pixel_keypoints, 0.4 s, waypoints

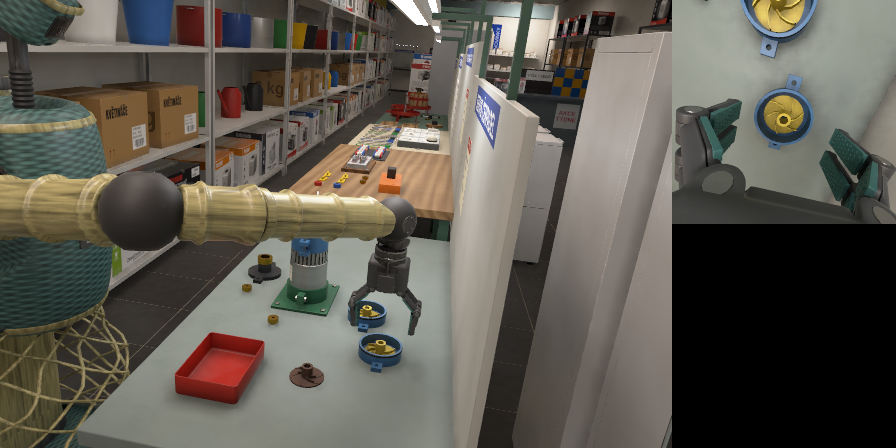R 98 208 1109, -7 94 32, 98 13 -17, 106. Base. Camera 1359, 7 -95 -32

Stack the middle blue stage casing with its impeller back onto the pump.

R548604516515673515572686516 B500500500
